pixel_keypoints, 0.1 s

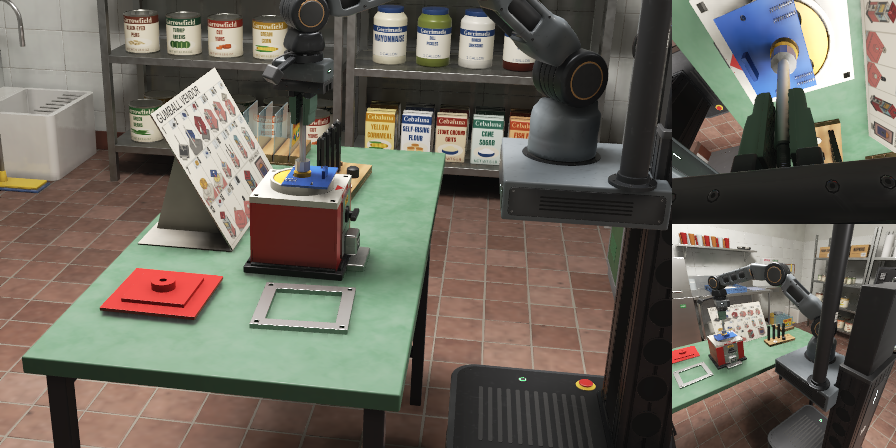R -59 -194 1684, -2 93 37, -94 -14 30, 11. Base. Camera 718, 2 -93 -37

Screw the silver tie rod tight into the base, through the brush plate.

R468239500471340498463337501 B500500500
